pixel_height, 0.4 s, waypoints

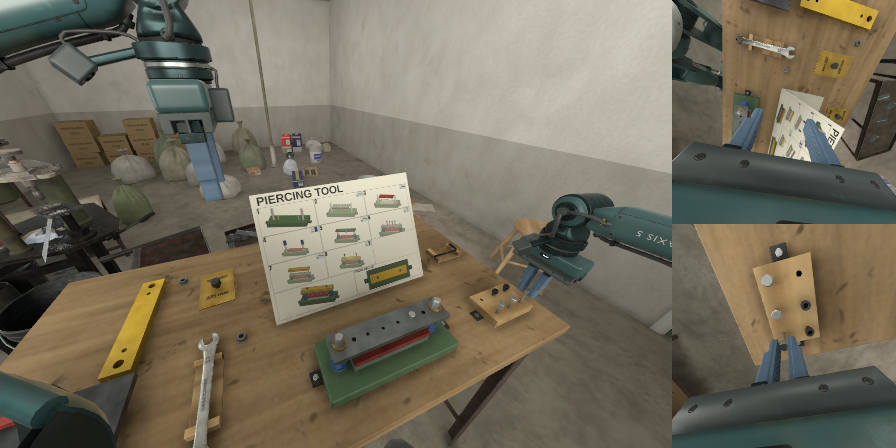R 449 404 364, -1 100 1, -36 -1 93, 12. L -172 116 300, 0 100 1, -37 0 93, 58. Base. Camera 474, 0 53 85, 100 0 0

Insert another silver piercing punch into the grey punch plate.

R527273126500500500489 L213181358 B500500500
